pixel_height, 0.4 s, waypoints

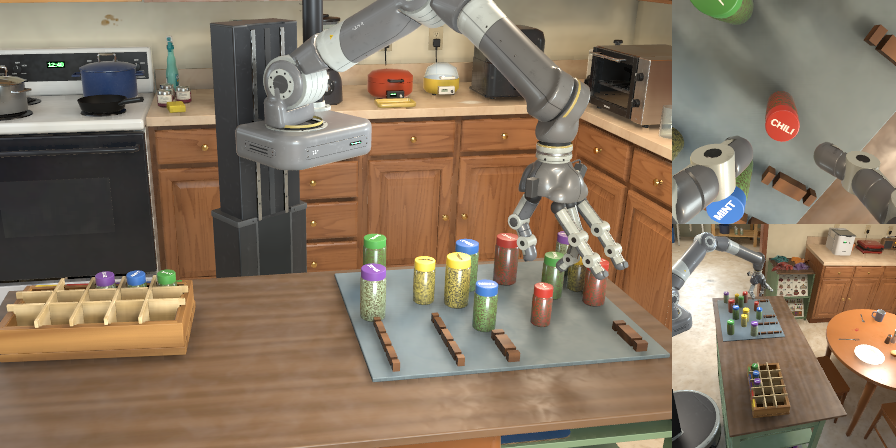R 376 515 1231, 2 100 -3, 64 -4 -77, 45, tips 0 -35 176, 30 124 157, 0 33 178, -30 124 157. Base. Camera 660, 0 35 94, 100 0 0

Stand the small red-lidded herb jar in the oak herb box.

R544282090500500499501t500500500i500500500m500500500r500500500 B500500500
